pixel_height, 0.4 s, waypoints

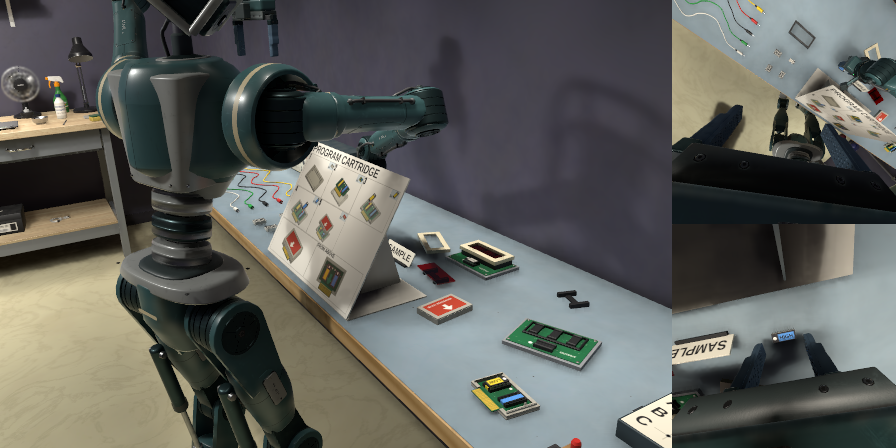R 76 544 1418, 0 100 -1, -49 1 87, 54. L -200 103 1518, 0 100 0, 76 0 -66, 110. Base. Camera 585, -2 35 94, 100 5 0

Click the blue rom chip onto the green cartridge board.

R373235016500500500500 L256050483
